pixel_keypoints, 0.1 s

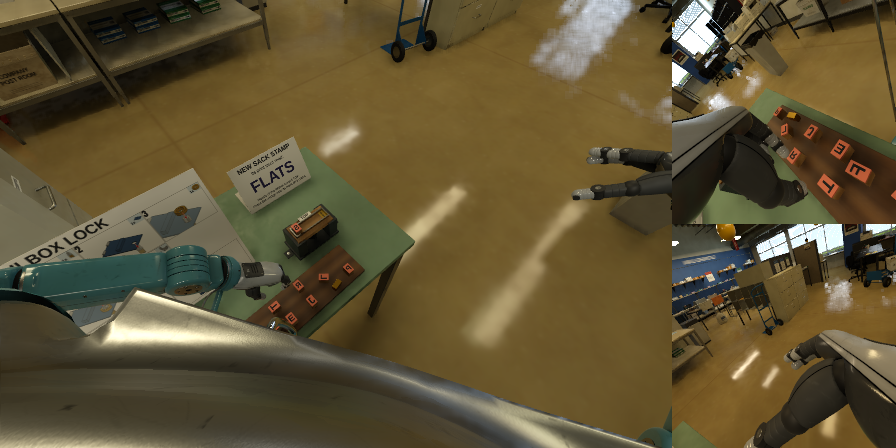R 410 -81 442, -67 -17 72, 64 -63 45, 96, tips 15 -12 123, 21 106 124, 4 106 125. L -148 156 641, 1 54 84, -90 37 -23, 21, tips 15 -22 124, 15 -73 125, 6 -43 74. Base. Head 16 57. Camera 727, 0 -54 -84

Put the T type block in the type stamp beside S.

R866428499743454500759396499 L421594509425630503441611513t500499500i500500500m500500500 B500500500 E500500
